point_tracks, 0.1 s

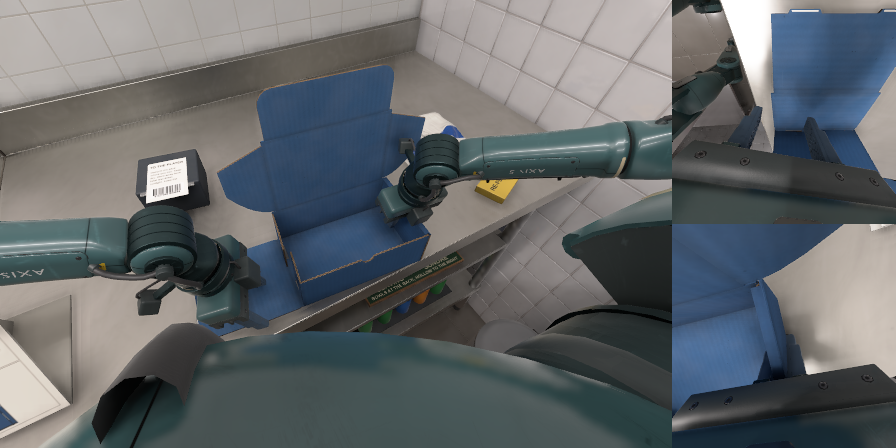R 120 -8 636, -11 39 92, 92 -31 24, 9. L -123 123 499, 28 50 82, -19 -81 56, 60. Base. Head -24 51. Camera 509, 0 -63 -78
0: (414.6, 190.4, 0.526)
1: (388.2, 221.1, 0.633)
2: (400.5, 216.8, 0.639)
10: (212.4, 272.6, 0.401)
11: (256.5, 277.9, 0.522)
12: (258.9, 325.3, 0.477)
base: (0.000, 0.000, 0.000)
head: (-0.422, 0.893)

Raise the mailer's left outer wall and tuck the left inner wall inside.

0: (414.7, 194.1, 0.530)
1: (390.1, 222.2, 0.639)
2: (398.7, 219.2, 0.643)
10: (189.6, 266.2, 0.403)
11: (243.8, 274.4, 0.520)
12: (226.3, 322.6, 0.481)
